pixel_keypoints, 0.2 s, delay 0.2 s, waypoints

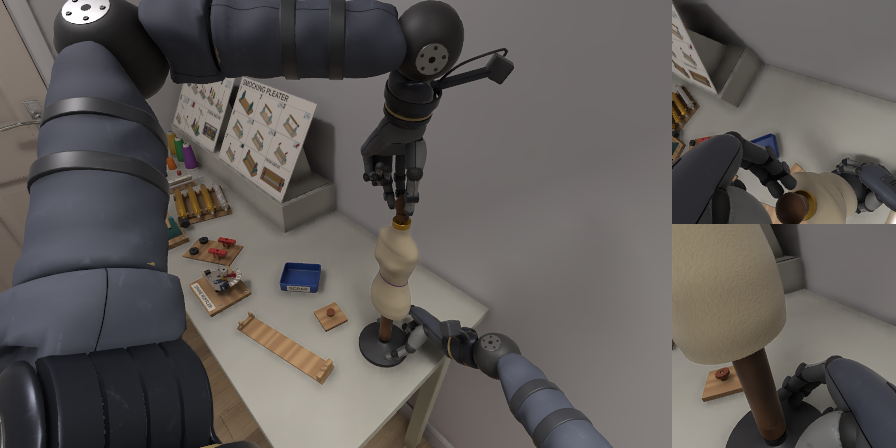R 109 240 702, -75 51 43, -3 -67 75, 65, tips 18 6 125, 24 85 125, 8 87 125, -10 40 61, -21 40 54. L 101 -33 499, 8 95 30, 21 28 -94, 31, tips 15 -24 124, 23 -70 126, 6 -70 126, -10 -40 66, -22 -39 60. Base. Head 45 37. Camera 1439, 0 -80 -60

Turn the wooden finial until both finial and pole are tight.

R598638506552696510547645503t497504500i500501500m498498500r500501502l500500502 L546351468582465520548467487t500499500i500500500m500500500r500501500l500500500 B500500500
